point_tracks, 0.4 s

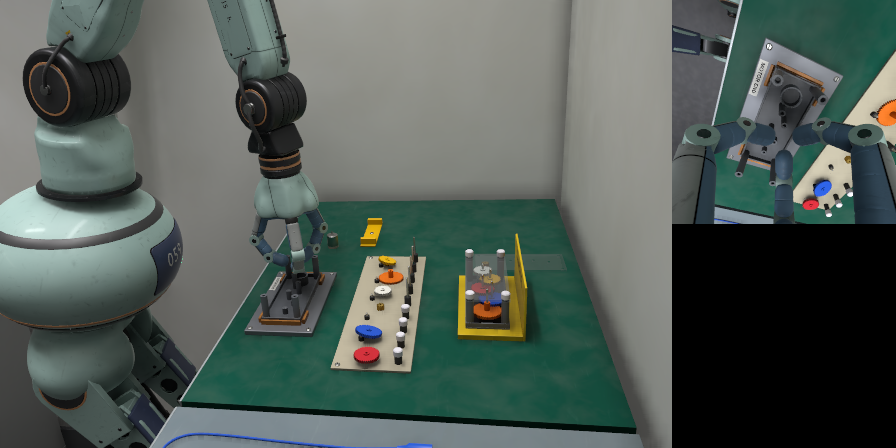R -62 63 954, 11 92 38, 95 2 -31, 20, tips 0 -18 133, 15 9 133, -16 9 133. Base. Camera 475, -8 -92 -38
0: (283.5, 190.4, 0.909)
1: (282.0, 263.8, 0.960)
2: (306.6, 264.8, 0.948)
3: (0.000, -0.018, 0.133)
4: (0.015, 0.009, 0.133)
5: (-0.016, 0.009, 0.133)
base: (0.000, 0.000, 0.000)

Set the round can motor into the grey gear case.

0: (290.9, 173.8, 0.935)
1: (285.2, 246.0, 0.989)
2: (317.1, 247.1, 0.972)
3: (0.000, -0.025, 0.133)
4: (0.021, 0.012, 0.133)
5: (-0.022, 0.012, 0.133)
